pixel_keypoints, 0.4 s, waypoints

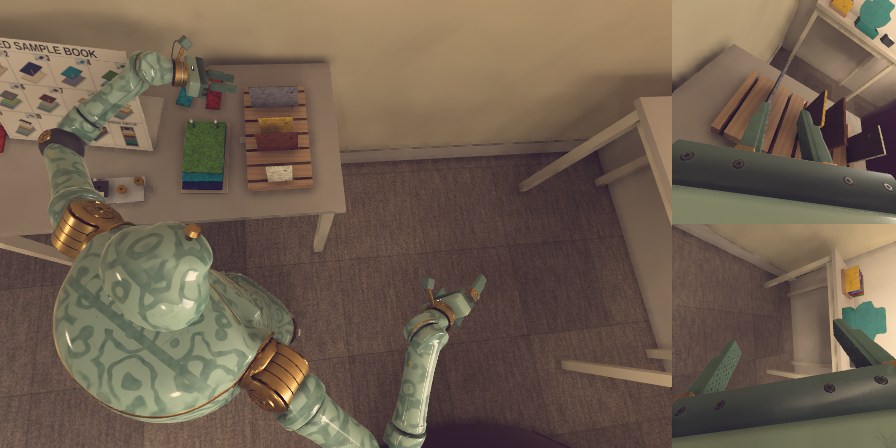R 315 159 924, 60 -37 71, 59 -40 -70, 110. L -299 -399 1039, 84 -2 54, 30 85 -43, 34. Base. Camera 1102, 10 -26 -96

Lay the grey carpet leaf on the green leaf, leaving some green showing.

R604630500603602500645581500 L381265526420299540420275530 B500500500
